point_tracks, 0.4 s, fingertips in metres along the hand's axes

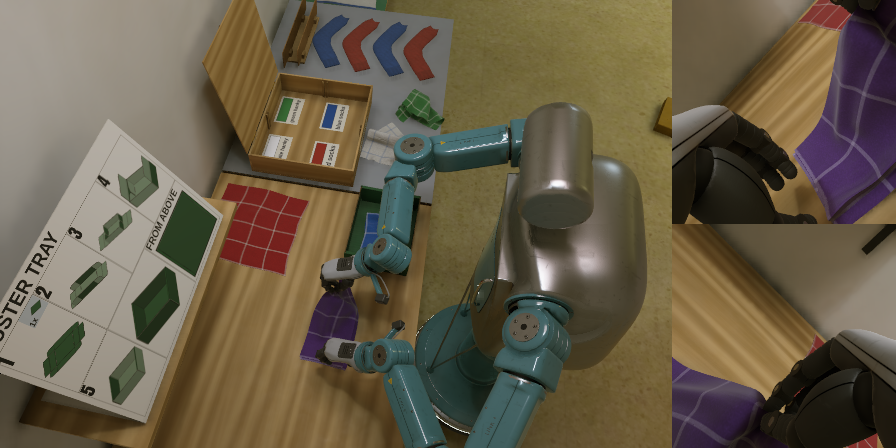R 0 155 1227, -6 51 86, -98 -19 5, 0, tips 18 43 122, 22 56 125, 5 49 123. L 11 322 1189, -3 51 86, 96 26 -12, 34, tips 15 -22 124, 21 -71 125, 4 -71 125. Base. Camera 1256, 0 -52 -85
0: (337.9, 264.9, 1.124)
1: (339.0, 287.0, 1.227)
2: (331.0, 285.4, 1.228)
3 thumb: (0.018, 0.043, 0.122)
4 index: (0.022, 0.056, 0.125)
5 middle: (0.005, 0.049, 0.123)
10: (341.6, 343.7, 1.085)
11: (350.4, 362.3, 1.185)
12: (328.6, 355.5, 1.192)
13 thumb: (0.015, -0.022, 0.124)
14 index: (0.021, -0.071, 0.125)
15 middle: (0.004, -0.071, 0.125)
base: (0.000, 0.000, 0.000)

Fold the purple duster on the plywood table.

0: (335.2, 258.8, 1.091)
1: (335.1, 281.8, 1.194)
2: (326.9, 280.0, 1.195)
3 thumb: (0.019, 0.064, 0.112)
4 index: (0.020, 0.038, 0.117)
5 middle: (0.005, 0.045, 0.121)
10: (341.8, 343.7, 1.085)
11: (350.5, 362.3, 1.185)
12: (328.6, 355.5, 1.192)
14 index: (0.021, -0.072, 0.125)
15 middle: (0.004, -0.072, 0.125)
